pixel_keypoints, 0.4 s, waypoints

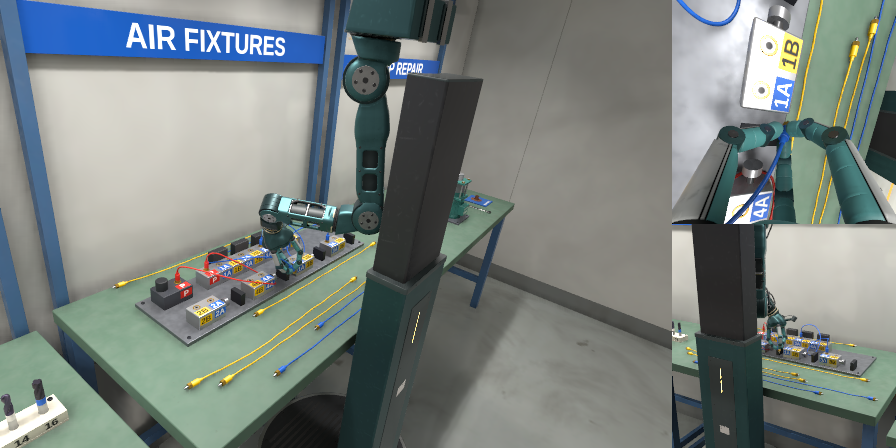R -140 135 1296, 33 83 45, 60 19 -78, 6, tips 0 -10 150, 10 6 150, -11 6 151. Base. Camera 730, 12 -90 -41

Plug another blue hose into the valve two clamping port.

R440515500450559506459566492t500526481i467481469m533481470 B501500500
